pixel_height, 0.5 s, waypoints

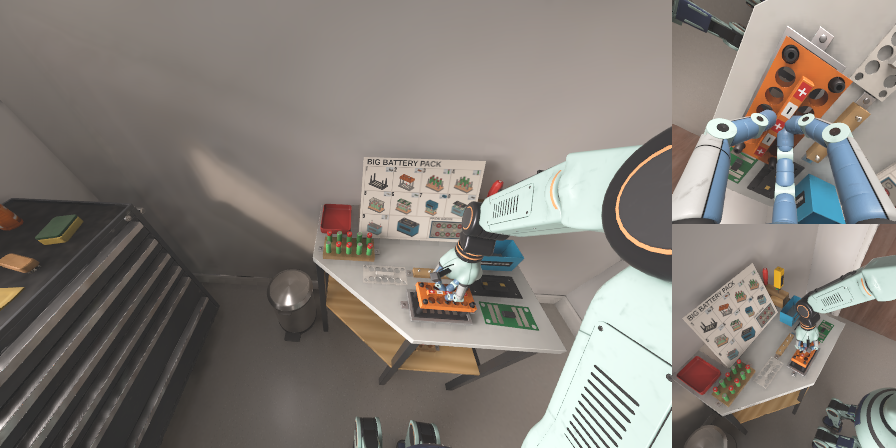R 308 583 302, -1 100 -10, 6 10 99, 7, tips 0 -17 147, 6 6 145, -7 6 145. Base. Camera 682, 0 72 69, 100 0 0

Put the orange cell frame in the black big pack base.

R444291086500500500493t500511495i493494495m507494495
